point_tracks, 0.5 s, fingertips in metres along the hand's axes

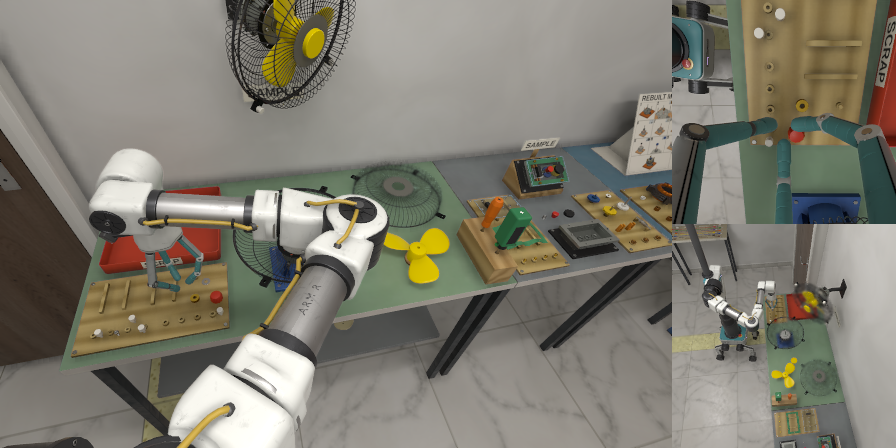R -346 127 780, -5 69 72, 28 -68 68, 17, tips 0 -15 200, 13 8 200, -13 8 200. Base. Camera 1601, 6 -69 -72
0: (163.1, 245.4, 0.693)
1: (174.5, 287.1, 0.767)
2: (184.2, 273.8, 0.792)
3 thumb: (0.000, -0.015, 0.200)
4 index: (0.013, 0.008, 0.200)
5 middle: (-0.013, 0.008, 0.200)
base: (0.000, 0.000, 0.000)

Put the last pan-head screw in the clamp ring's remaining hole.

0: (104.3, 281.4, 0.692)
1: (118.9, 318.7, 0.767)
2: (134.3, 306.4, 0.789)
4 index: (0.012, 0.007, 0.199)
5 middle: (-0.013, 0.007, 0.199)
